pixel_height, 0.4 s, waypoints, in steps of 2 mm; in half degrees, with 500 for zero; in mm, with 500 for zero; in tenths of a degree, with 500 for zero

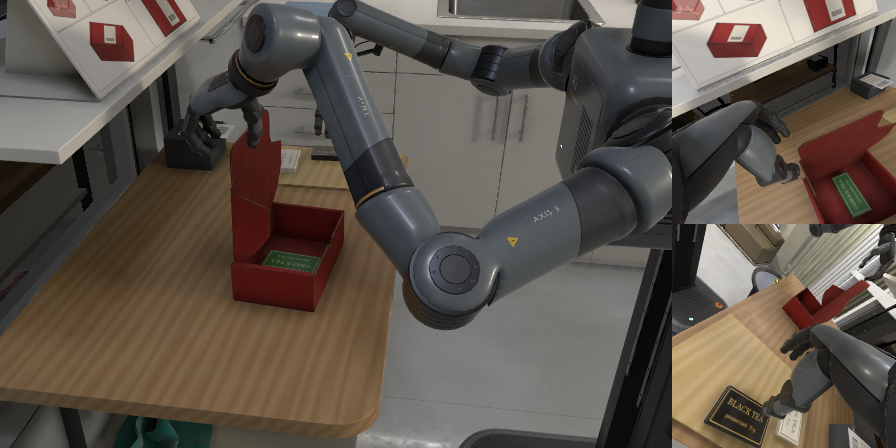R 3 597 1445, -11 99 -1, -8 -2 -100, 78, tips 17 -1 124, 28 94 125, 6 94 125, -17 94 121. L -149 407 934, 8 94 33, 97 0 -23, 43, tips 17 -17 123, 26 -77 125, 6 -77 124, -15 -77 121. Base. Camera 1487, 0 51 86, 100 -1 0

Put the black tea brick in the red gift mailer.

R336116443501499501501t500500500i500500500m500500500r500500500 L231136540500500500501t500500500i500500500r500499500 B500500500
